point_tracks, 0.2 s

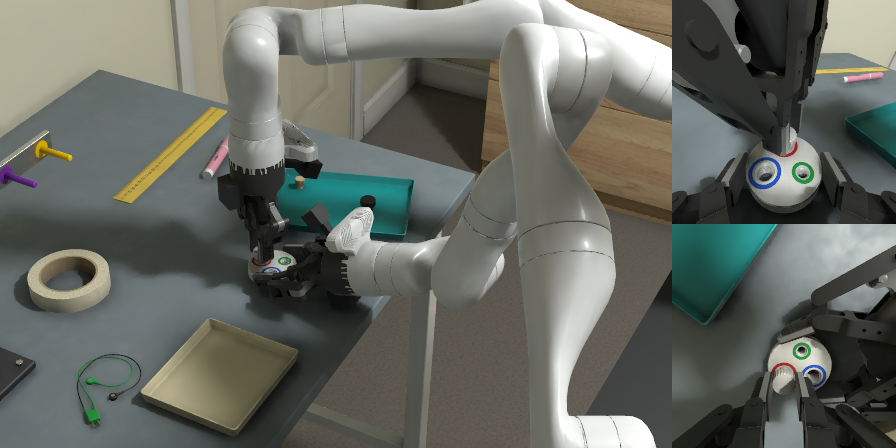R -107 24 1588, 0 81 59, 53 51 -68, 23. L -80 60 1593, -79 0 61, 53 -50 69, 69. Camera 1813, 0 -81 -59
0: (256.4, 169.6, 1.517)
1: (252.6, 232.4, 1.603)
2: (267.1, 248.0, 1.573)
10: (346.3, 266.9, 1.520)
11: (296.2, 248.8, 1.624)
12: (260.9, 281.8, 1.563)

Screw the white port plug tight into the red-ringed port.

0: (256.8, 168.6, 1.517)
1: (250.2, 228.9, 1.608)
2: (270.1, 249.8, 1.569)
10: (346.0, 267.1, 1.520)
11: (294.3, 250.6, 1.621)
12: (262.6, 280.4, 1.566)
